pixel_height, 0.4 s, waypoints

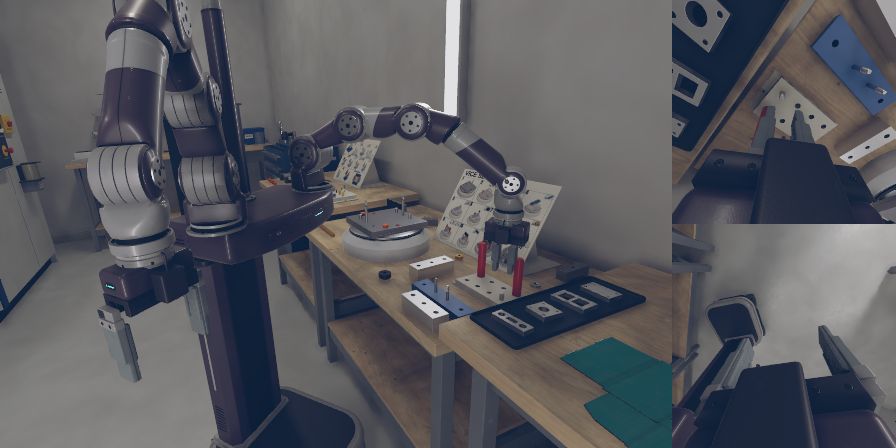R -238 283 416, 0 100 0, -50 0 -86, 94. L 403 421 881, -1 100 1, -79 -2 61, 26. Base. Camera 537, -2 30 95, 100 6 0

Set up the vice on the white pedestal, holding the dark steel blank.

R167344254500500500500 L502281072499500499500 B500500500
